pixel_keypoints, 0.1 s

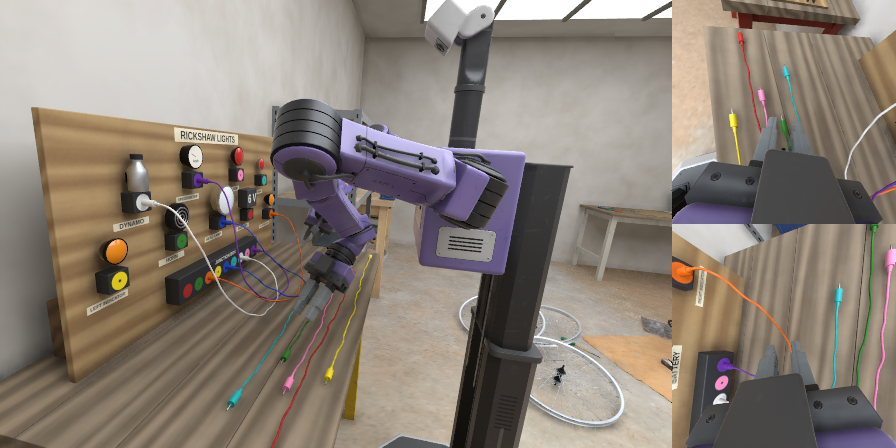R -91 48 1156, -41 61 68, 90 40 17, 22. L -64 180 671, -52 78 -34, -80 -32 50, 22. Base. Camera 435, 6 -97 -22

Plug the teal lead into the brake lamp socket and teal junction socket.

R486492517474519528485524524 L484570436449645406468657412
